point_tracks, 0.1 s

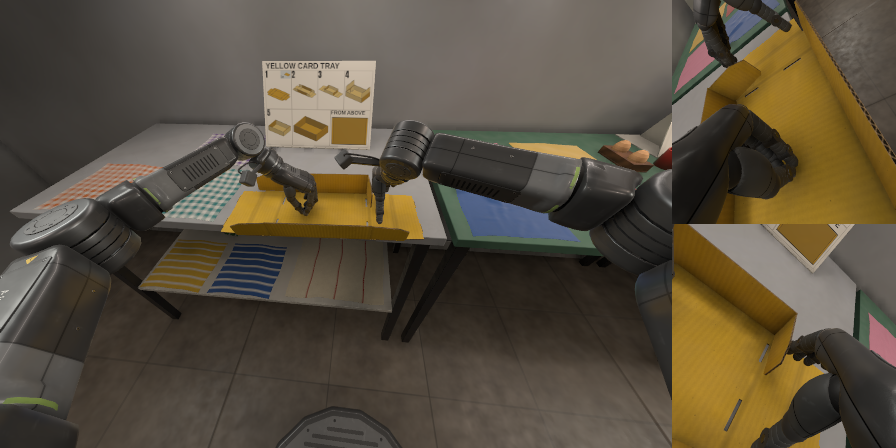R 107 -54 573, 2 70 71, 6 -71 70, 96, tips 15 -12 123, 21 106 124, 4 106 125, -12 107 122, -28 103 103. L -87 -37 615, 3 70 71, -100 9 -5, 0, tips 14 -42 123, 21 -50 125, 4 -49 124, -12 -51 122, -27 -53 109. Base. Head 6 36. Camera 1266, -2 -70 -71
0: (383.4, 159.2, 0.488)
1: (378.7, 217.5, 0.532)
2: (375.4, 188.2, 0.614)
3: (0.015, -0.012, 0.123)
4: (0.021, 0.106, 0.124)
5: (0.004, 0.106, 0.125)
6: (-0.012, 0.107, 0.122)
7: (-0.028, 0.103, 0.103)
10: (296.6, 171.7, 0.530)
11: (299.5, 209.7, 0.615)
12: (306.8, 209.1, 0.616)
13: (0.014, -0.042, 0.123)
14: (0.021, -0.050, 0.125)
15: (0.004, -0.049, 0.124)
16: (-0.012, -0.051, 0.122)
17: (-0.027, -0.053, 0.109)
base: (0.000, 0.000, 0.000)
head: (0.106, 0.627)

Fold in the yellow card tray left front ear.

0: (375.4, 159.4, 0.488)
1: (371.6, 217.6, 0.532)
2: (369.0, 188.3, 0.614)
3: (0.016, -0.012, 0.123)
4: (0.021, 0.105, 0.124)
5: (0.004, 0.106, 0.126)
6: (-0.012, 0.106, 0.122)
7: (-0.028, 0.105, 0.102)
10: (297.3, 177.2, 0.540)
11: (299.7, 214.0, 0.625)
12: (306.9, 213.5, 0.626)
13: (0.016, -0.053, 0.119)
14: (0.020, -0.043, 0.122)
15: (0.004, -0.048, 0.124)
16: (-0.012, -0.052, 0.122)
17: (-0.027, -0.052, 0.109)
